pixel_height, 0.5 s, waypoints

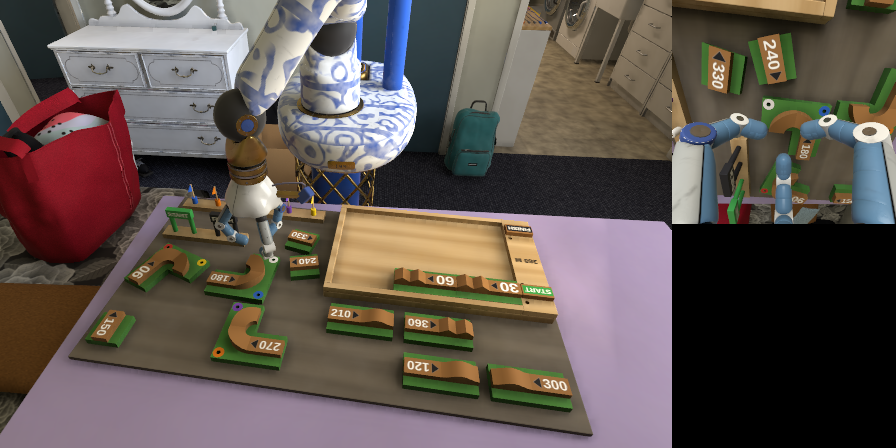R -138 508 544, 0 100 -1, -55 -1 -84, 40, tips 0 -28 132, 24 14 133, -24 14 133. Base. Camera 594, 0 65 76, 100 0 0

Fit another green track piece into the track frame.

R222239085501592500501t500500500i500500500m500501500 B500500500
